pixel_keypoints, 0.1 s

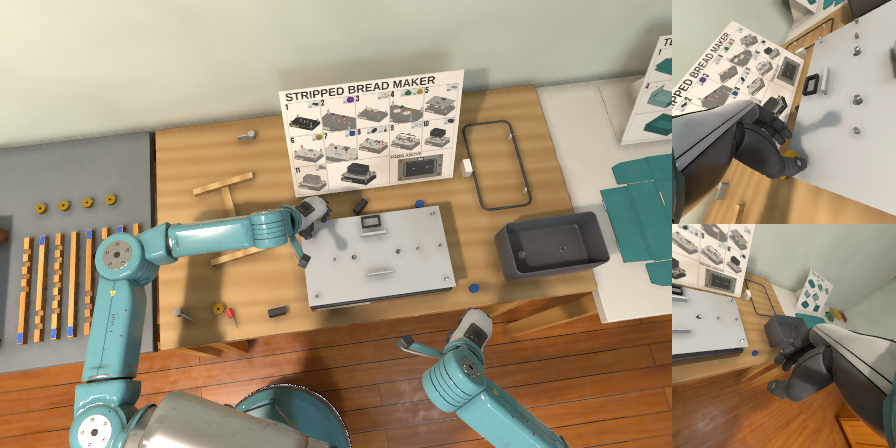R 232 206 913, 0 32 95, 69 -68 23, 26, tips 15 26 125, 24 67 126, 7 67 126. L -52 2 1142, 0 32 95, -62 75 -25, 37, tips 21 -20 125, 24 -72 126, 7 -72 125. Base. Camera 1195, 0 -32 -95

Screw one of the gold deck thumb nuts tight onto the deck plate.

R639650500613677499630647501t500501500m500500500 L465464504462503505475479503t493497499i499500500m500500500 B500500500
